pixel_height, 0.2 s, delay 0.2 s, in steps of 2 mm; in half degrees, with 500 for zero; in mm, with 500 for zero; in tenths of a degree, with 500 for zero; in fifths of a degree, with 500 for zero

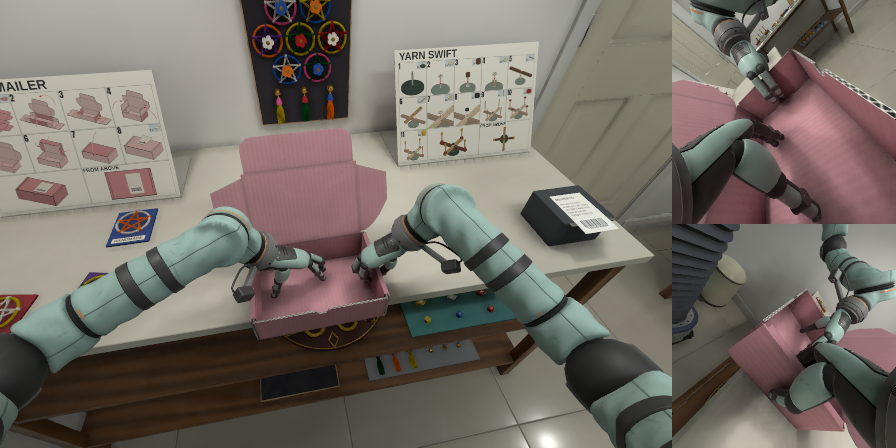R 72 512 358, -2 99 15, -98 1 -17, 5, tips 13 30 104, 18 47 104, 4 49 104. L -73 526 347, 2 100 1, -91 2 -42, 81, tips 13 10 103, 18 -89 104, 3 -88 105. Base. Head 0 35. Camera 1319, 0 72 70, 100 0 0

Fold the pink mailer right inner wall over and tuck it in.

R371277399532500506495t501511496i500498499m499501500 L298285393498500503500t500500500i500500500m498494500 B500500500
